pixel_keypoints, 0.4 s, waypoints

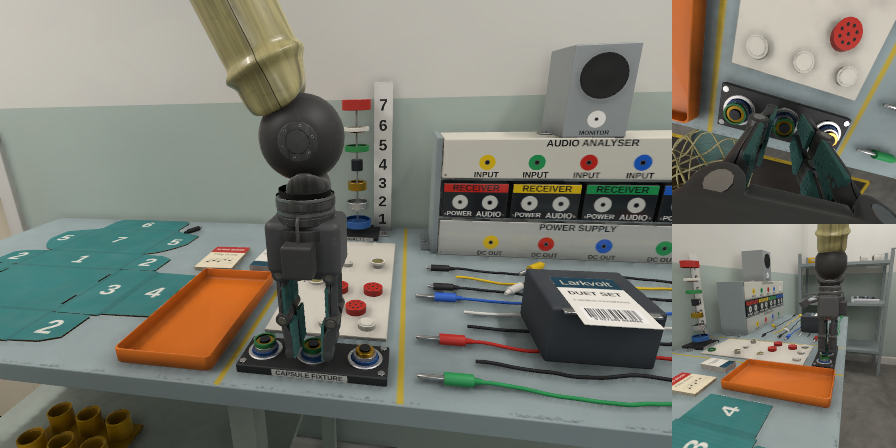R -28 131 474, 3 95 31, 98 3 -18, 29. Base. Camera 316, -3 -95 -31

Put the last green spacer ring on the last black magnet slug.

R472487547458622544496625544 B501500500
